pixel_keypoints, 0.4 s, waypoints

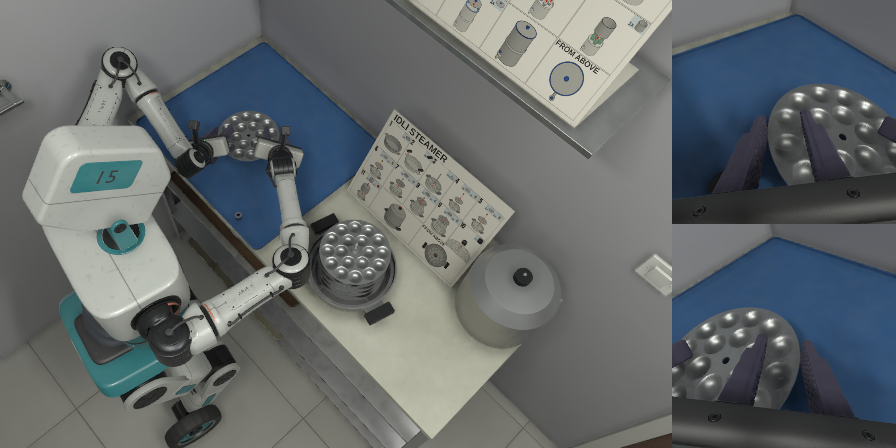R -185 -268 1806, -18 -48 86, 92 22 32, 39. L -337 -277 1802, 17 -47 87, 96 -10 -24, 39. Base. Camera 2394, 6 -46 -88

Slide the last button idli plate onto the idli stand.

R437386500426361500442368499 L374381499397358499382361498 B500500493
